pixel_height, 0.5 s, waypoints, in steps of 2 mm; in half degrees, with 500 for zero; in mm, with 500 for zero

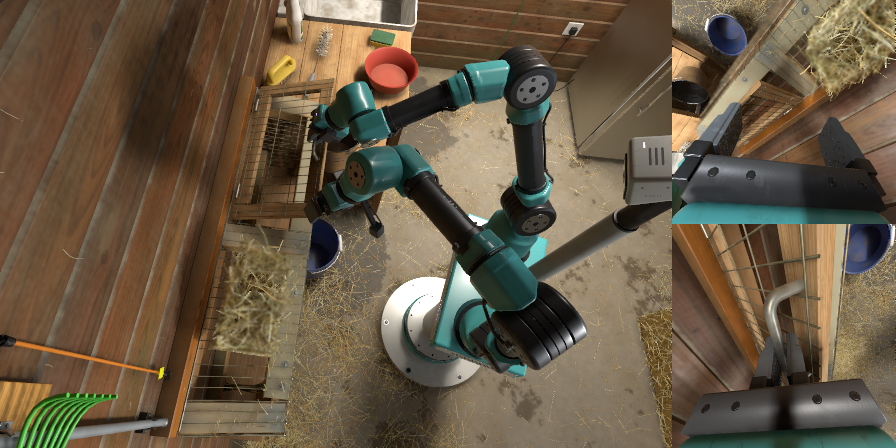R -20 968 689, -54 84 6, 83 54 -9, 10. L 21 842 409, -40 92 4, -80 -33 -51, 94. Camera 2135, 4 92 40, 100 -4 0

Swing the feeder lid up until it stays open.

R290116619501499501490 L320194625486531522500
